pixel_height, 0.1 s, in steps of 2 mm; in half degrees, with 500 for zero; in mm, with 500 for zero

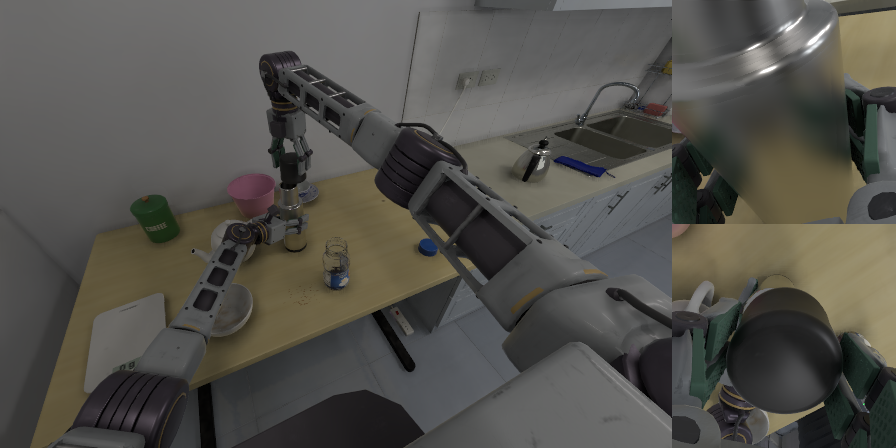R -124 371 683, 0 100 1, 89 1 -46, 71. L -136 569 683, 52 31 80, 84 0 -54, 73. Camera 1528, 0 66 75, 100 0 0

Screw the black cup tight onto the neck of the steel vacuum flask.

R289163578500500500483 L293217480500500500485
